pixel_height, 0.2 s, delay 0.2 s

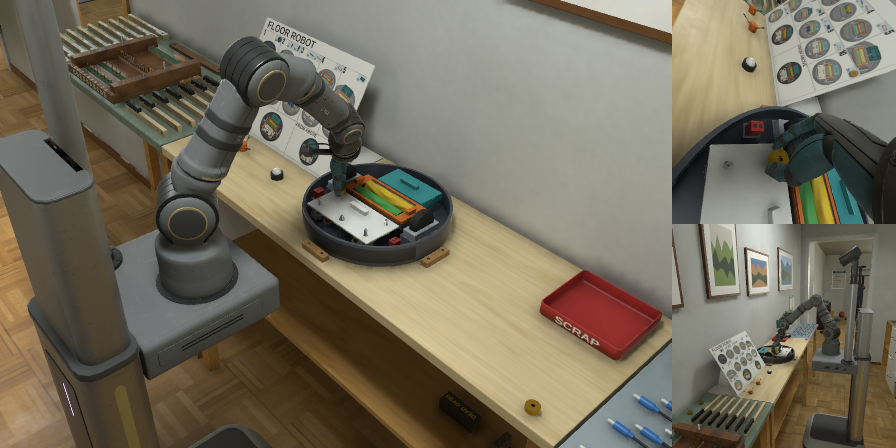R 11 851 1305, -1 99 -15, 5 15 99, 17, tips 14 24 104, 21 52 105, 5 54 105. Base. Camera 922, 0 59 81, 100 -1 0

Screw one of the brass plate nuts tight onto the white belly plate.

R338188071500595499485t500515495i499494498m500492497 B500500500
